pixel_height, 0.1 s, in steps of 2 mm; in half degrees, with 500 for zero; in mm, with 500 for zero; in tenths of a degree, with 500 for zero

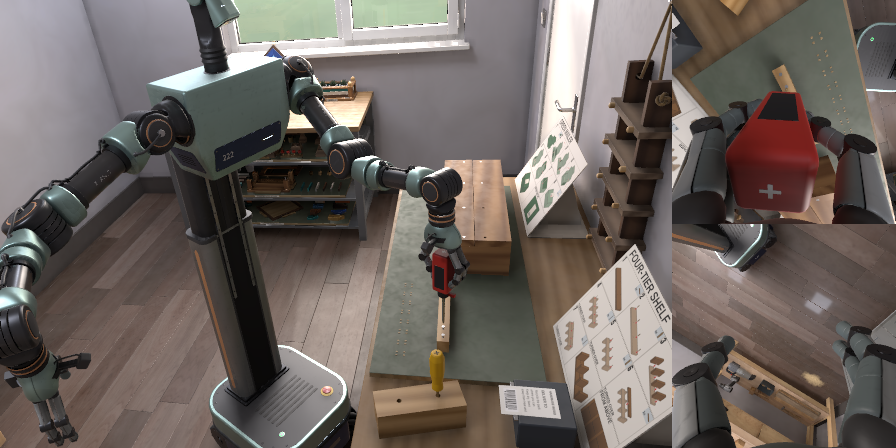R -565 714 655, -10 96 26, 32 28 -91, 112, tips 0 -65 146, 12 65 147, -12 64 147. L 181 770 1017, 2 100 -6, -75 5 66, 35, tips 0 25 144, 12 -28 147, -12 -27 146. Base. Camera 1784, -5 51 86, 100 10 0

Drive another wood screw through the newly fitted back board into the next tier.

R063403535t500499500i500500500m500500500 L442277505500500500485t500468485i500529490m500529489 B500500500
